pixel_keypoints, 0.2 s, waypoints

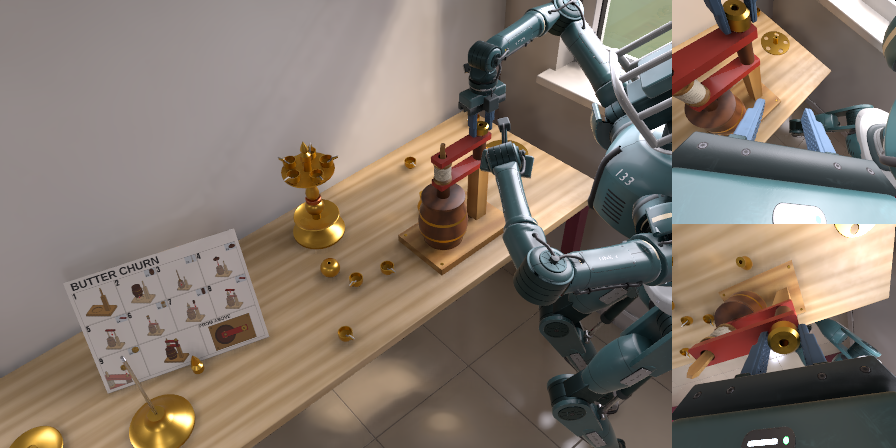R 372 -246 1673, 11 71 70, 87 -42 28, 39. L 414 -135 1552, 31 0 95, 93 18 -31, 52. Base. Camera 2141, -11 -71 -70

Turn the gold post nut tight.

R643298501638356506647356495 L668408500
